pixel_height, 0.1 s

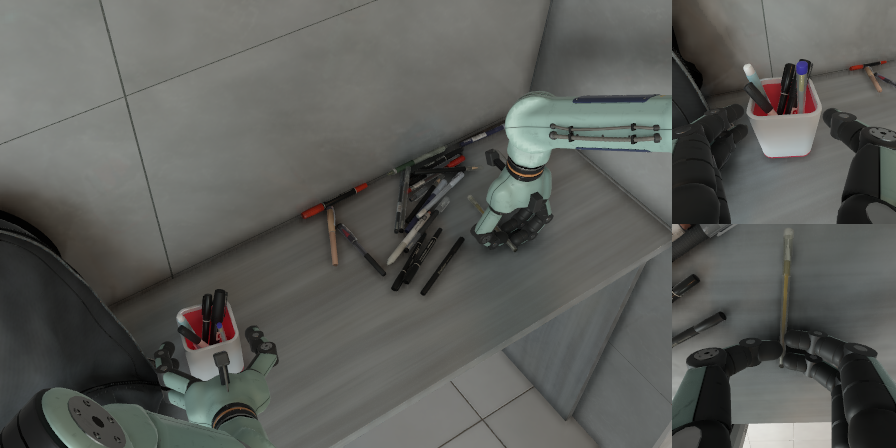R 303 1101 898, 0 100 0, 89 0 46, 0, tips 0 -13 158, 15 9 160, -15 10 160. L -185 1033 631, -29 41 86, 95 0 32, 103, tips 0 64 177, 15 -62 178, -15 -62 178. Camera 1105, 0 76 65, 100 0 0

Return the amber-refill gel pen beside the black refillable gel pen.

R506235012500500500501t500503499i500498499m500498499 L211347072500500500501t500501500i500500500m500499500
